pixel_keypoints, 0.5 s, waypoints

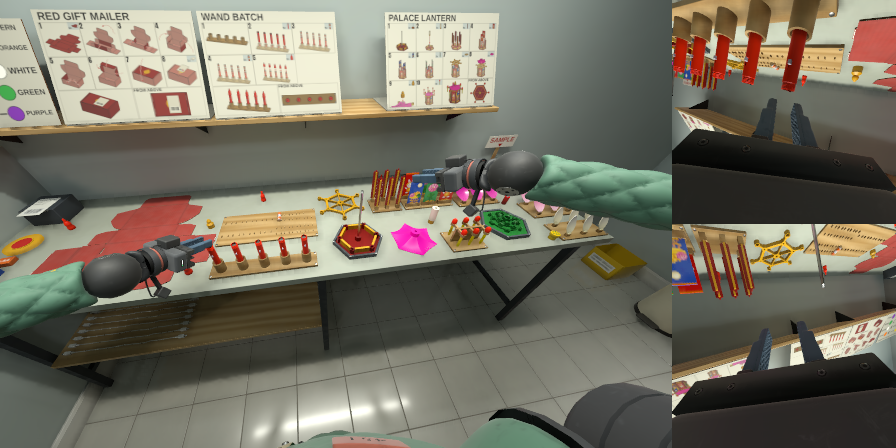R 238 -133 618, -57 -15 81, -78 41 -47, 36. L -380 53 641, 33 -24 91, -93 -24 27, 22. Base. Camera 614, 0 -75 -66

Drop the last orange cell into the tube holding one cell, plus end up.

R630425498 L339516521373498520383511528 B500500500
